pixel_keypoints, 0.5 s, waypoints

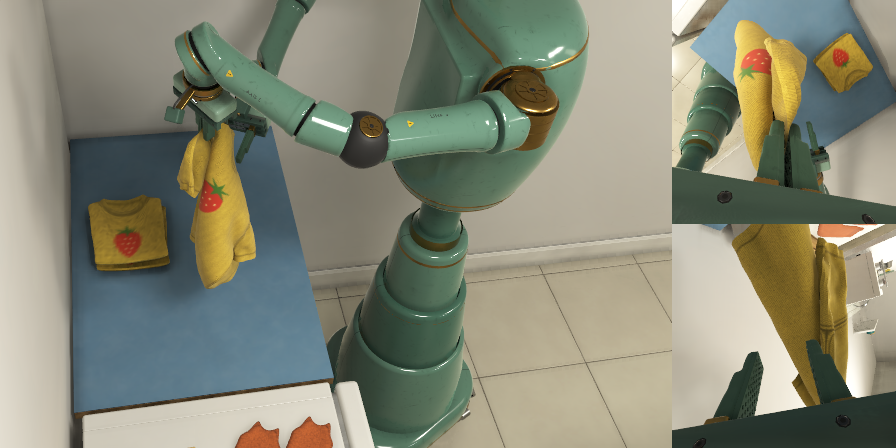R -228 -148 1782, -29 85 -44, 96 24 -16, 42. L -232 -166 1514, -10 52 85, -72 -63 29, 3. Base. Camera 1620, 10 -67 -73

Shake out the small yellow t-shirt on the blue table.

R432305507401375523431386523 L358306497358367496365375497 B500500500
